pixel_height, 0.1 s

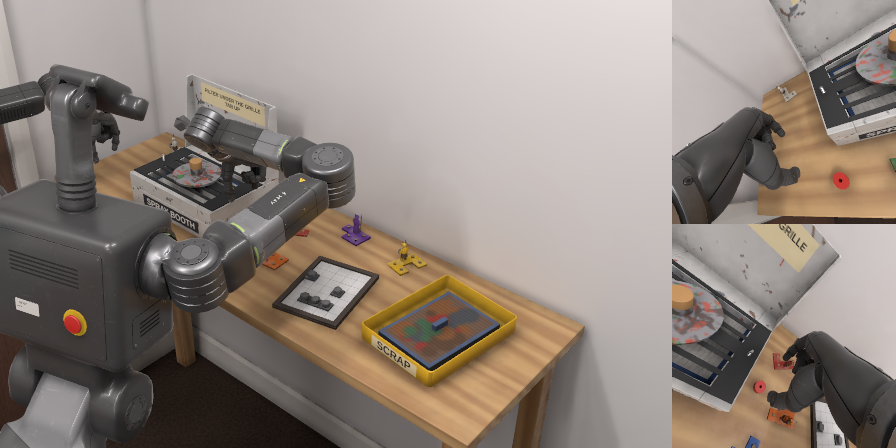R -200 957 1634, 0 100 1, 66 -1 75, 36, tips 15 12 124, 15 82 125, 6 44 74, -10 40 66, -21 39 59. L -553 963 1823, 0 100 1, -43 1 -90, 36, tips 15 -12 124, 15 -82 125, 6 -43 74, -10 -40 66, -22 -39 60. Base. Camera 1087, 0 54 84, 100 -1 0

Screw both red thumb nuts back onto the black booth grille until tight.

R246207090499500500502t500499500i500501500m500500501r500500500l500500499 L103166106499494500500t500500500i500500500m500500500r500500500l501500499 B500500500
